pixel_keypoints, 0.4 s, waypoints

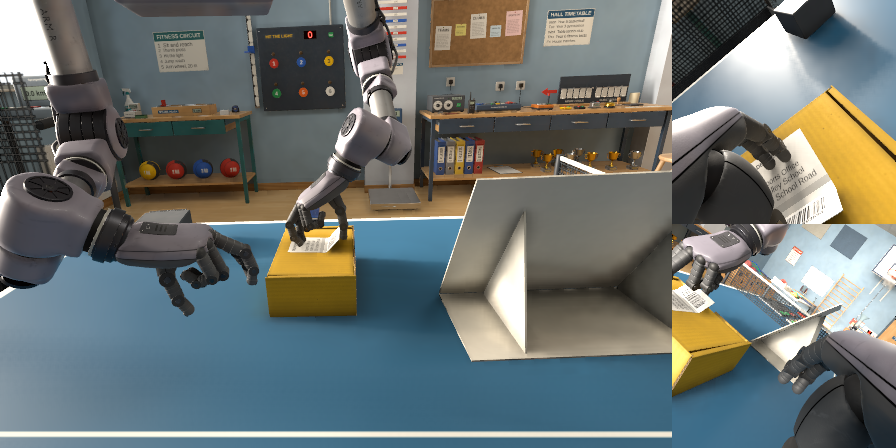R -162 91 550, 39 81 44, 88 -47 10, 80, tips 15 -1 124, 25 94 126, 5 94 125, -11 40 66, -27 38 59. L -26 23 809, 14 93 34, 99 -12 -8, 71, tips 15 -6 125, 25 -91 126, 5 -94 125, -11 -40 66, -27 -38 59. Base. Camera 401, -4 -94 -35

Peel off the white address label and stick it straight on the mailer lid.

R333492499347625498415569499t500500500i500501500m500499500r500500500l500500500 L475433501513512499457523502t499514499i501488498m500485499r500500499l500500499 B500500500
